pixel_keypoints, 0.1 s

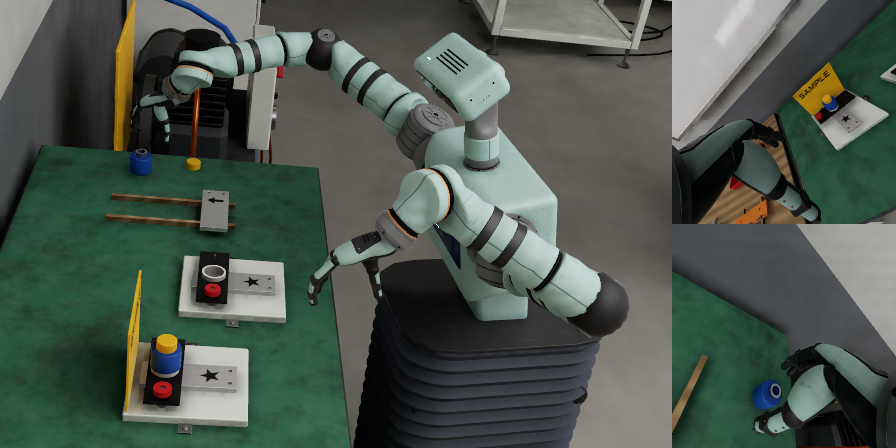R -408 -200 2221, -13 86 50, -89 -32 33, 66, tips 13 0 104, 18 79 105, 4 78 105. L 15 103 1483, -13 85 50, 96 -1 27, 81, tips 13 10 103, 18 -89 104, 3 -90 105. Base. Camera 1121, 13 -86 -50

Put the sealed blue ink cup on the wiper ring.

R311287518324369519295353517t500499500i500500500m500500500 L521499500541602500476605500 B500500500
